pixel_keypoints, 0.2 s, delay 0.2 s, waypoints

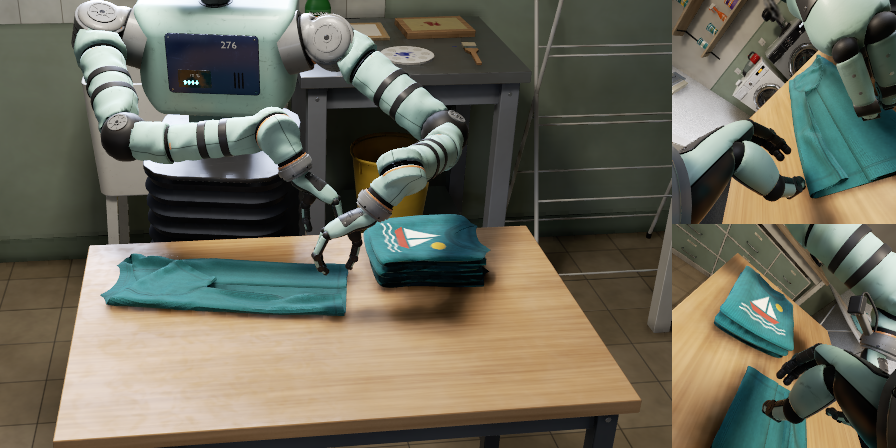R -29 9 1820, -8 90 43, 94 22 -28, 32, tips 13 18 105, 18 61 105, 4 62 105. L 2 72 1715, -8 89 44, 95 -7 32, 32, tips 13 -17 104, 18 -62 105, 3 -63 105. Base. Camera 941, 2 -89 -46

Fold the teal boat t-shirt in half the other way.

R499432505483518503506525506t500500500i500500500m500499500 L507481504513573502487573507t500499500i500501500m500501500
